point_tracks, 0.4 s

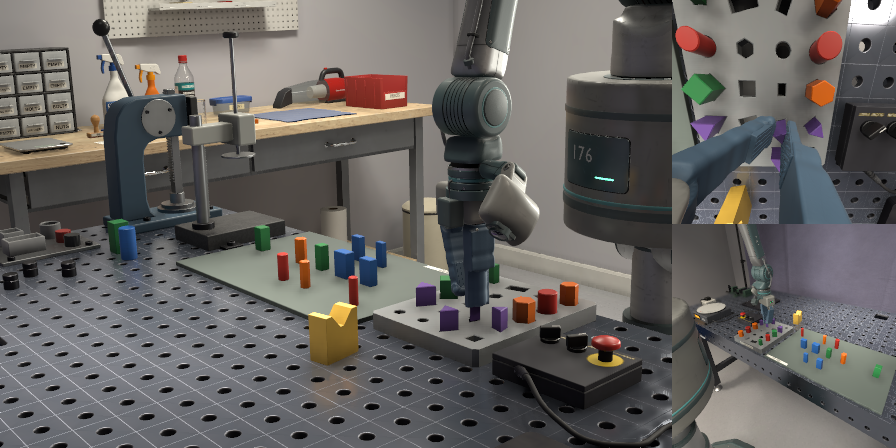R 183 95 1135, 5 98 21, 40 17 -90, 12. Base. Camera 425, -4 -97 -24
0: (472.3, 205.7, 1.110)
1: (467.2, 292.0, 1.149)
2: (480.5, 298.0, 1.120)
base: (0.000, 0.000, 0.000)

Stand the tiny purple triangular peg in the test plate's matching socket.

0: (472.5, 217.5, 1.114)
1: (469.8, 304.3, 1.148)
2: (478.1, 308.2, 1.130)
